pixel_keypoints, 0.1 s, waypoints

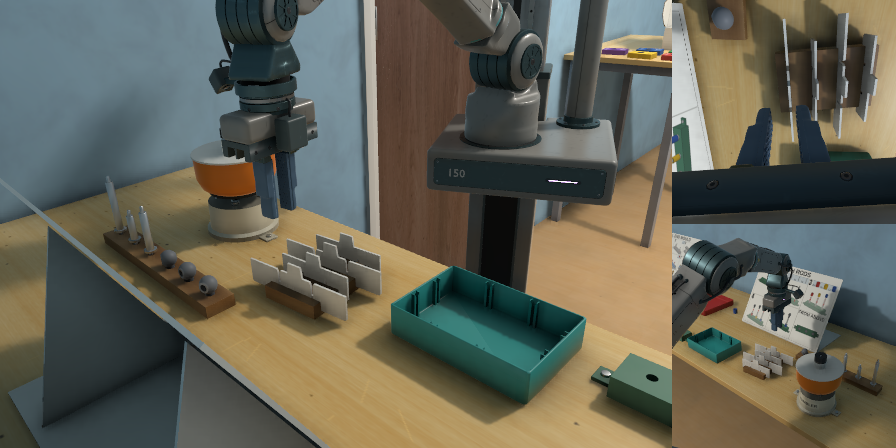R -71 -25 681, 6 90 42, 64 -36 68, 21. Camera 410, -5 -90 -43

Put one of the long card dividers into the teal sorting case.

R447404541444546539467527537
